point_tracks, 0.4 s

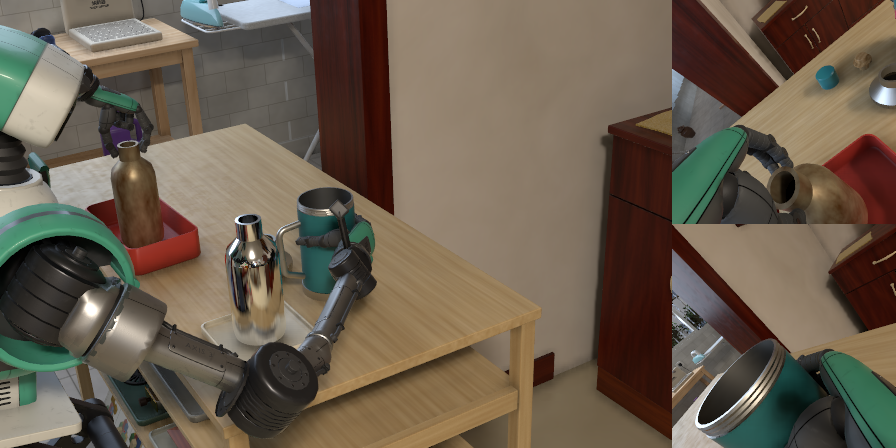R -15 13 1666, -61 -10 79, 77 -32 55, 96, tips 16 -10 123, 22 106 124, 5 101 127, -12 101 122, -28 99 105. L -412 -151 1841, 6 90 42, -87 26 -42, 40, tips 15 -19 124, 24 -74 125, 6 -74 125, -10 -43 56, -22 -42 51. Base. Camera 834, -6 -90 -42
0: (369.3, 237.9, 1.572)
1: (301.2, 241.2, 1.634)
2: (351.3, 220.1, 1.698)
3: (0.016, -0.010, 0.123)
4: (0.022, 0.106, 0.124)
5: (0.005, 0.101, 0.127)
6: (-0.012, 0.101, 0.122)
7: (-0.028, 0.099, 0.105)
10: (117.2, 88.7, 1.790)
11: (112.4, 150.5, 1.828)
12: (141.5, 143.7, 1.854)
13: (0.015, -0.019, 0.124)
14: (0.024, -0.074, 0.125)
15: (0.006, -0.074, 0.125)
16: (-0.010, -0.043, 0.056)
17: (-0.022, -0.042, 0.051)
base: (0.000, 0.000, 0.000)

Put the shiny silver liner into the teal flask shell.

0: (369.4, 238.9, 1.573)
1: (304.1, 241.2, 1.639)
2: (348.9, 222.6, 1.696)
3: (0.014, 0.019, 0.125)
4: (0.021, 0.079, 0.129)
5: (0.005, 0.088, 0.127)
6: (-0.012, 0.094, 0.123)
7: (-0.028, 0.100, 0.105)
10: (115.5, 76.9, 1.779)
11: (106.2, 140.0, 1.815)
12: (144.3, 132.1, 1.844)
13: (0.015, -0.011, 0.124)
14: (0.024, -0.083, 0.125)
15: (0.006, -0.083, 0.125)
16: (-0.010, -0.041, 0.061)
17: (-0.022, -0.040, 0.055)
